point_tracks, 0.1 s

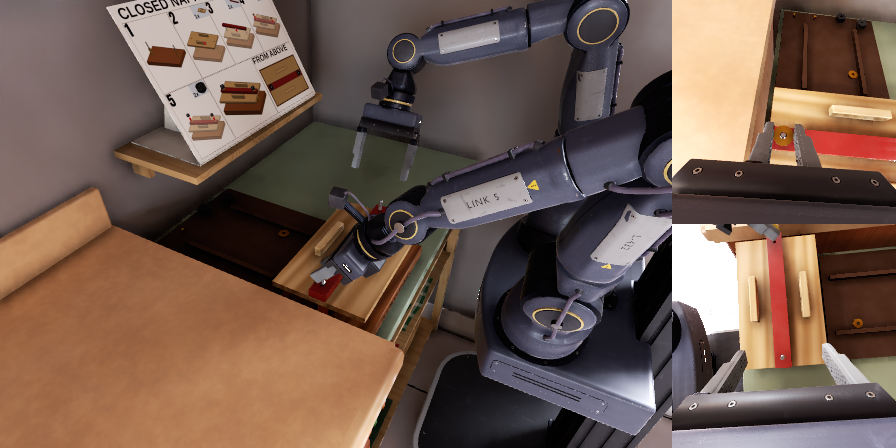R 89 -113 909, -21 95 25, -89 -29 36, 95. L -21 78 773, -59 41 69, 45 -54 71, 24. Base. Camera 680, 1 -79 -61
0: (393.3, 108.1, 0.880)
1: (405.3, 174.7, 0.889)
2: (353.4, 160.6, 0.930)
10: (367.1, 242.0, 0.689)
11: (328.5, 260.5, 0.788)
12: (316.4, 276.3, 0.757)
base: (0.000, 0.000, 0.000)

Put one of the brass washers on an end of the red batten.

0: (393.1, 108.1, 0.880)
1: (405.2, 174.7, 0.889)
2: (353.3, 160.6, 0.930)
10: (366.6, 243.2, 0.692)
11: (326.9, 263.2, 0.787)
12: (317.5, 275.5, 0.763)
